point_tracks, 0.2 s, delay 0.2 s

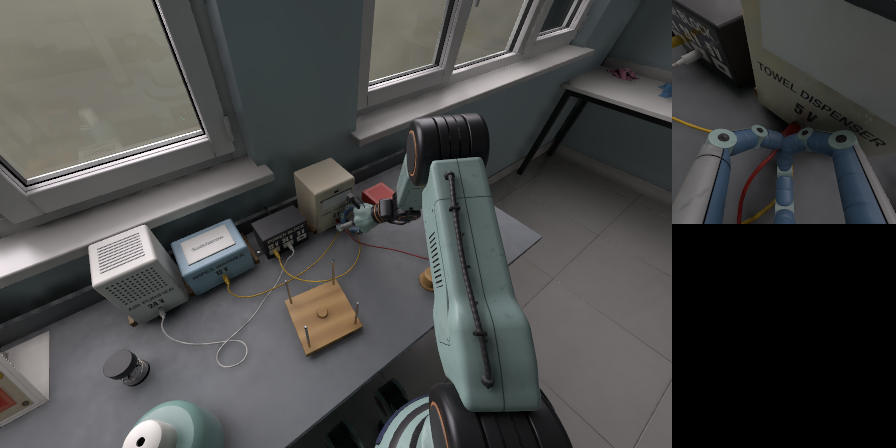R 17 2 931, -71 21 68, 59 -35 73, 1, tips 0 -9 133, 4 3 129, -9 6 134. Base. Camera 720, 0 -68 -74
0: (368.0, 215.5, 0.849)
1: (338.2, 224.8, 0.923)
2: (341.8, 222.6, 0.938)
3: (0.000, -0.009, 0.133)
4: (0.004, 0.003, 0.129)
5: (-0.009, 0.006, 0.134)
base: (0.000, 0.000, 0.000)

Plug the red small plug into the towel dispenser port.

0: (367.4, 212.3, 0.868)
1: (336.2, 222.1, 0.931)
2: (339.3, 220.7, 0.947)
3: (0.000, 0.002, 0.125)
4: (-0.004, -0.003, 0.123)
5: (0.006, -0.004, 0.121)
